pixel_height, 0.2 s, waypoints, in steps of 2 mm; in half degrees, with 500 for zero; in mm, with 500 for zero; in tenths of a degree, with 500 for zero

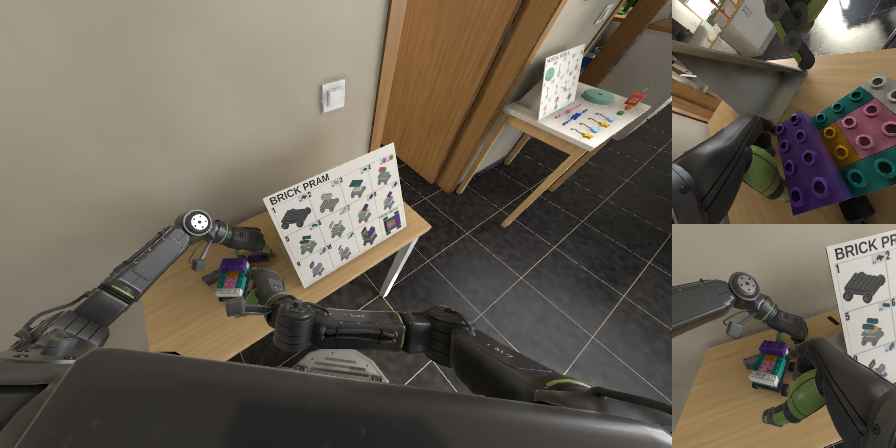R -225 546 191, -72 69 -1, -2 0 100, 57, tips 15 -2 124, 15 96 126, 7 43 74, -10 40 66, -22 39 60. L -251 646 345, -1 100 9, -99 0 -11, 54, tips 15 0 124, 15 -94 126, 7 -44 74, -10 -40 66, -21 -39 60. Base. Camera 1424, 0 81 59, 100 0 0

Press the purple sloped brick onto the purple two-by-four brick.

R243292439500500500499t500500500i500500500m500500500r500500500l501500499 L257255389500500500498t500497500i500502500m500500500r500500500l500500500 B500500500
